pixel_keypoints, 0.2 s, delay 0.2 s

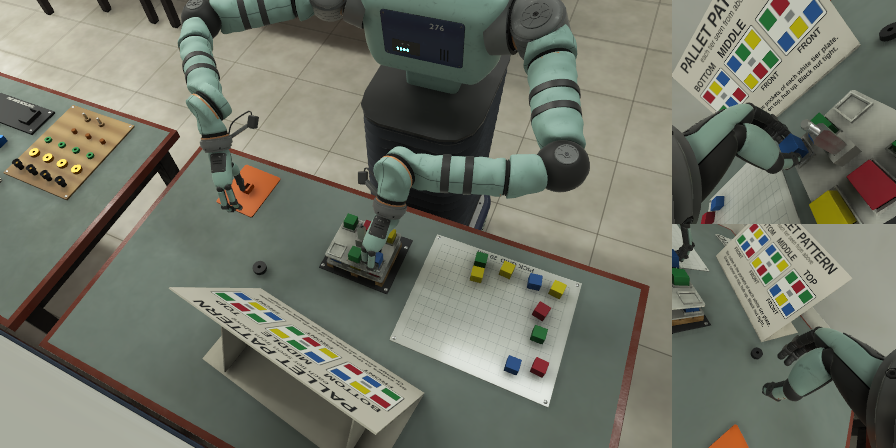R -211 -59 1106, 25 55 80, -11 83 -54, 38, tips 12 13 105, 18 64 105, 3 64 105. L 81 69 1058, 10 55 83, 44 -77 46, 20, tips 12 -23 104, 18 -55 105, 4 -55 105. Base. Camera 1008, -11 -55 -83

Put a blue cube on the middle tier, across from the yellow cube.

R379405500406440502400476498t500500500i500500500 L535503504540543501536557507t501482494i499512496m500507497 B500500500
